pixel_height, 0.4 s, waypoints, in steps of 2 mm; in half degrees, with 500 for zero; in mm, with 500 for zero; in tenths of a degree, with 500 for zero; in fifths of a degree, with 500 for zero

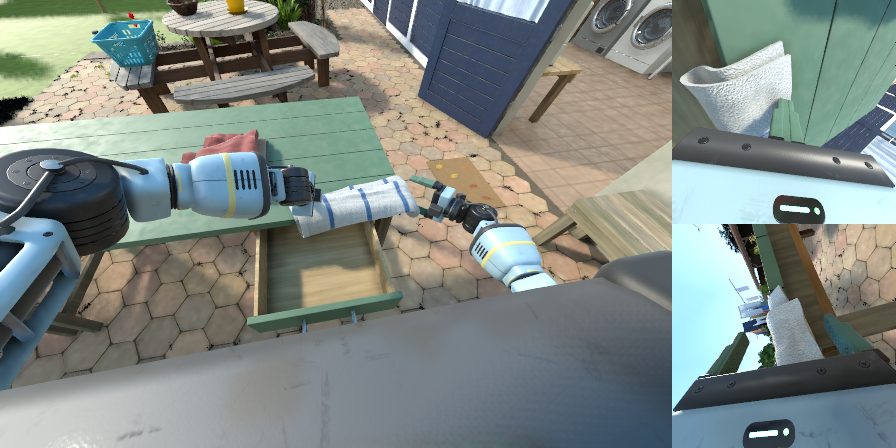R 248 544 508, -77 14 62, 11 99 -8, 105. L -78 510 451, 5 82 57, 7 -57 82, 0. Base. Head -10 55. Camera 1339, 0 82 57, 100 0 0

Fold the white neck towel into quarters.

R411192397 L309198415500500500500 E501500
